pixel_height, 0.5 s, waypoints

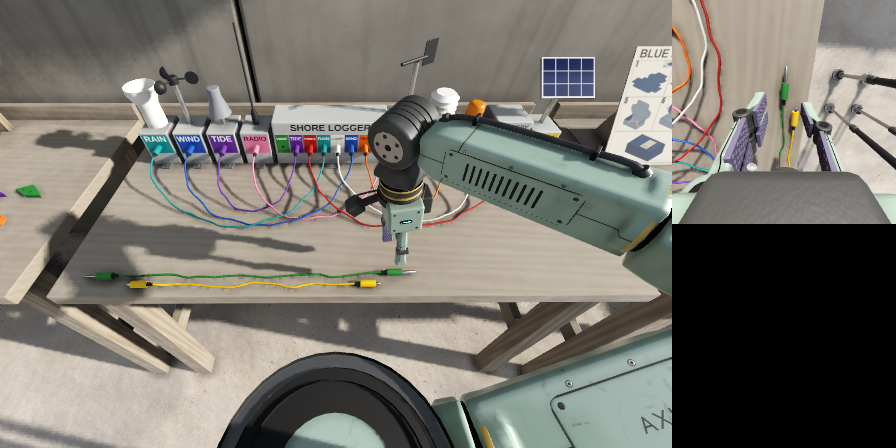R 115 457 327, 12 99 1, 8 0 -100, 44. Base. Head 0 50. Camera 563, 0 77 64, 100 0 0

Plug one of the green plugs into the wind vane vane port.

R389268020500512500479 B500500500
